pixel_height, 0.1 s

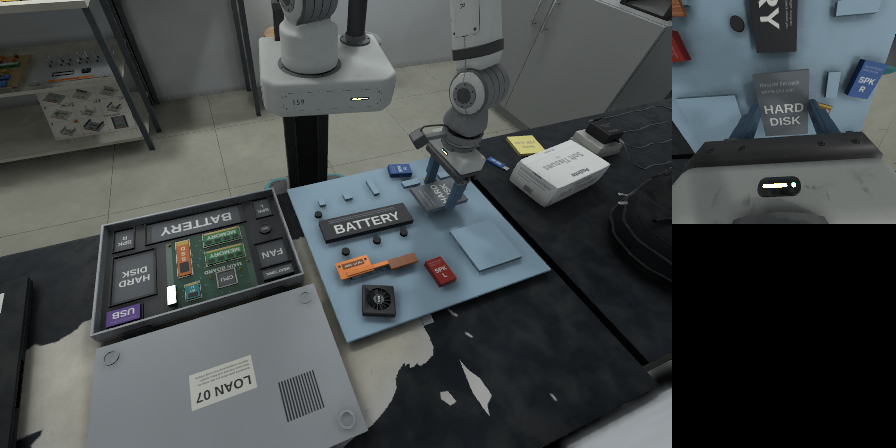R 235 478 506, 0 100 0, -36 0 93, 69. Base. Camera 536, 3 76 65, 100 -3 0

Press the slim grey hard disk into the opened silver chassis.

R420190071500491500489 B500500500
